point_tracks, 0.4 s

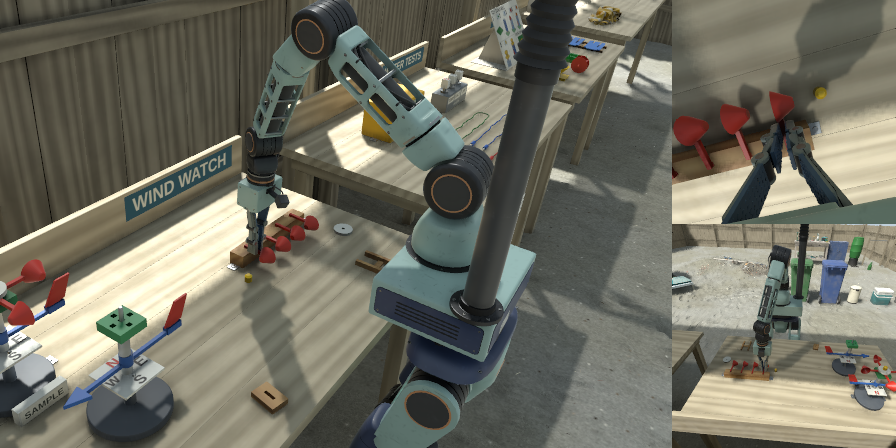R -196 50 1556, -13 83 54, -52 40 -75, 7. Base. Camera 919, 9 -85 -52
0: (257.8, 201.6, 1.492)
1: (257.9, 241.3, 1.566)
2: (251.1, 246.0, 1.546)
base: (0.000, 0.000, 0.000)

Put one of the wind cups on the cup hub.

0: (257.9, 197.6, 1.486)
1: (257.0, 238.2, 1.557)
2: (251.9, 241.7, 1.542)
